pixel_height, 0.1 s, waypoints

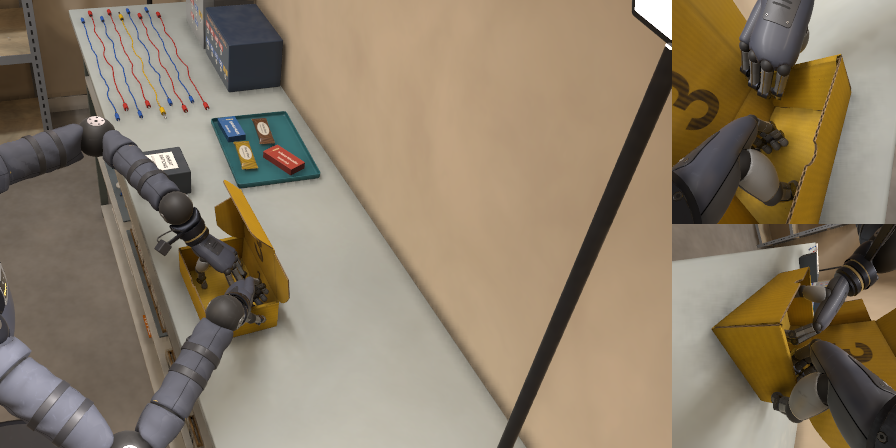R -46 1213 1139, 58 75 32, -44 -5 90, 23, tips 15 29 123, 21 68 125, 4 67 124, -12 67 122, -28 69 109. L -144 1243 1231, 0 100 0, -95 0 30, 52, tips 12 -13 124, 21 -79 125, 4 -81 125, -12 -83 122, -28 -85 109. Base. Camera 1260, 7 64 77, 99 -10 0

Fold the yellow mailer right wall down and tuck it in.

R257313043500500499483t501512497i500493498m500498499r500498500l500498500 L217293001500501500502t503501501i500498501m500499500r500500500l500500500 B500500500
